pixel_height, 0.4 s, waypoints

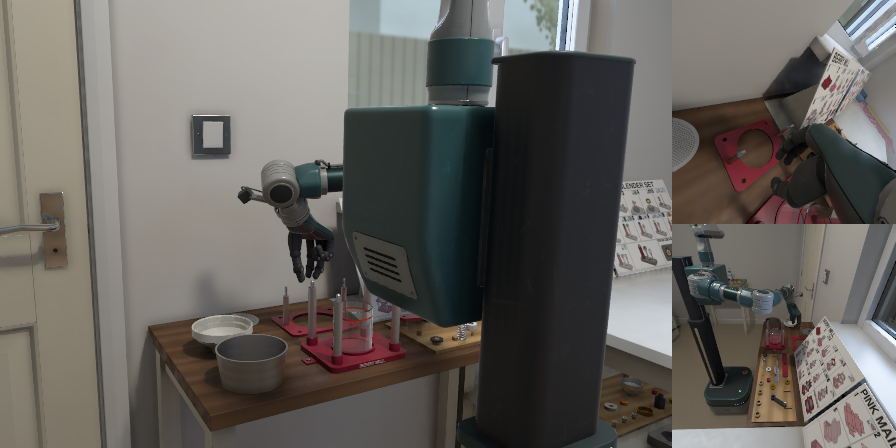R -56 314 1156, 3 100 -5, 52 3 85, 24, tips 15 27 124, 24 66 125, 6 66 125, -10 40 66, -21 39 60. Base. Camera 445, 0 18 98, 100 -2 0

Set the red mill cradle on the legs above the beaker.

R291274122500553497501t500500500i500500500m500501500r500500500l500500500 B500500500
